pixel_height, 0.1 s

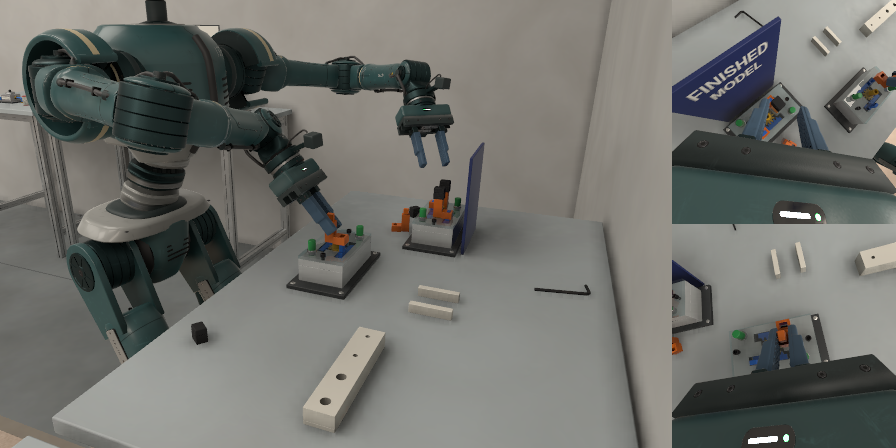R -6 335 883, 60 75 -25, -38 -1 -92, 13. L 205 265 1086, 16 76 -62, -97 1 -25, 40. Base. Camera 438, 0 35 94, 100 -1 0

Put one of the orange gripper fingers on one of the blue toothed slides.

R330227097500500500487 L433159173 B500500500
